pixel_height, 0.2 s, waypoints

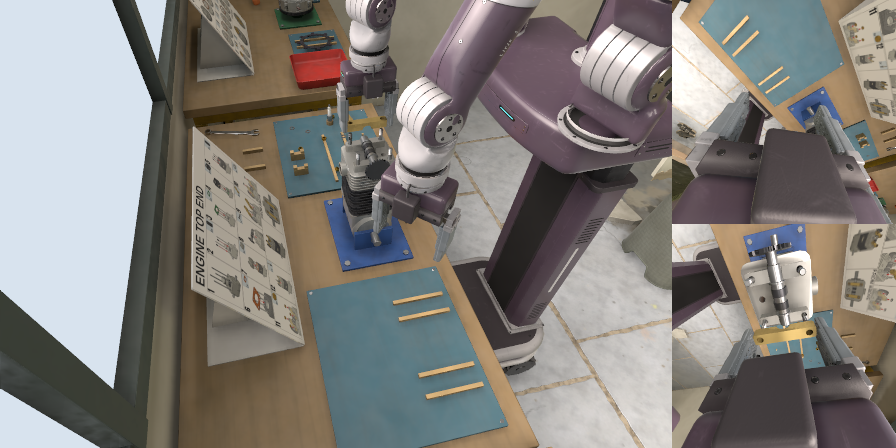R 50 499 718, 0 100 0, -98 0 -21, 83. L 104 505 419, 0 100 0, -83 0 56, 94. Base. Camera 787, -2 75 66, 100 2 0

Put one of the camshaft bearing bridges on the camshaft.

R365121285500500500494 L409235282 B500500500
